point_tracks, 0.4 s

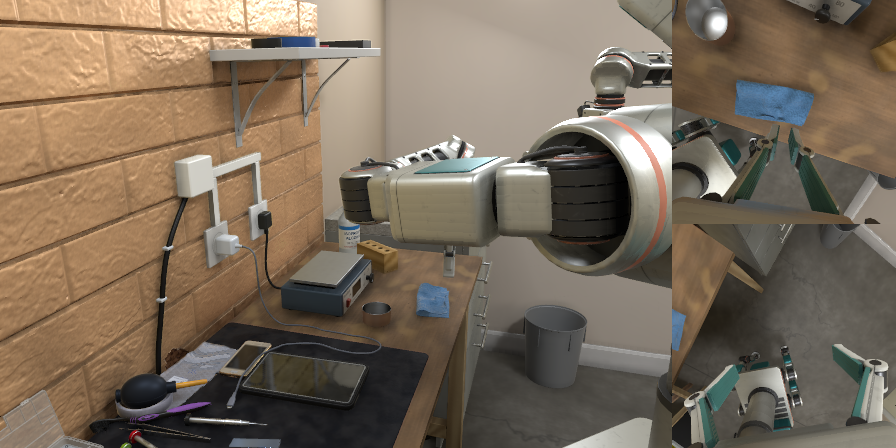R 625 -92 1306, 3 96 29, 91 -14 39, 144. L 266 103 1297, 2 96 29, 22 -29 93, 18. Camera 560, -3 -96 -29
0: (604.6, 133.2, 1.271)
1: (573.1, 188.1, 1.273)
2: (623.0, 180.1, 1.338)
10: (450.0, 217.9, 1.262)
11: (448.1, 263.8, 1.315)
12: (447.7, 269.7, 1.279)

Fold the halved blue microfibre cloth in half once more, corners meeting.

10: (444.3, 219.6, 1.283)
11: (442.9, 263.8, 1.343)
12: (442.4, 272.3, 1.288)
